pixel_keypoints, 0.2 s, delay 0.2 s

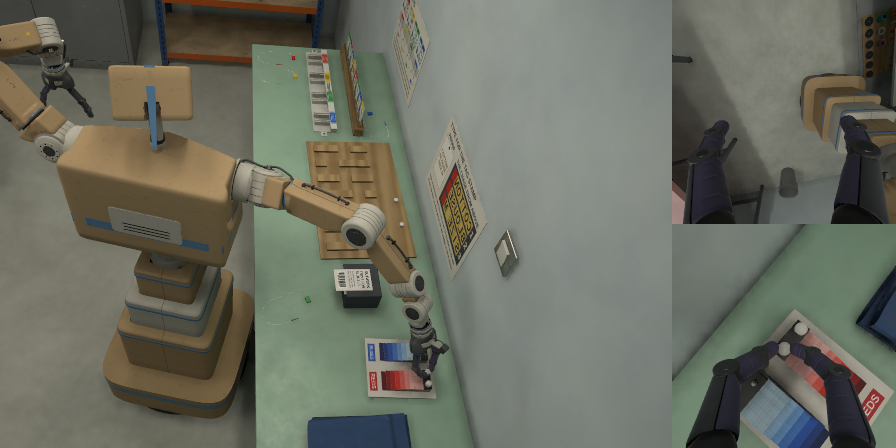R 262 418 1601, 19 85 49, -75 45 -48, 11, tips 0 -14 146, 0 14 147. L -846 -363 1757, -15 60 79, 98 22 2, 126, tips 0 75 146, 0 -74 147. Base. Camera 1528, 15 -60 -79

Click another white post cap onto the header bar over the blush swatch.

R585670502592714500587720503t500513494i500482492 L223281500 B500500500
